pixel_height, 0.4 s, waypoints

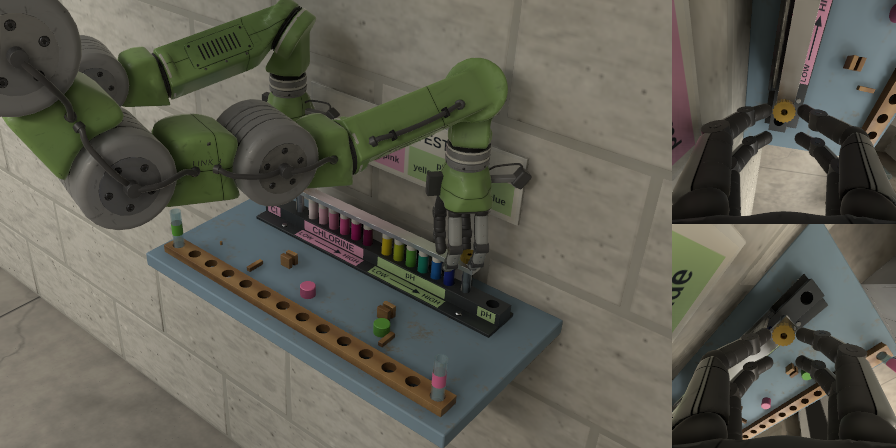R 179 674 974, 0 100 0, 11 0 -99, 27, tips 19 -22 147, 18 22 147, -18 21 146, -18 -21 146. L -73 674 1210, 0 100 0, -52 0 -85, 28, tips 19 22 146, 18 -22 146, -18 -22 147, -18 22 146. Base. Camera 770, 0 54 84, 100 -1 0

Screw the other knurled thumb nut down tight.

R456253095500500500488t500507500i500495500m500496500r500504500 L289173095500500500489t500494500i500505500m500505500r500496500 B500500500
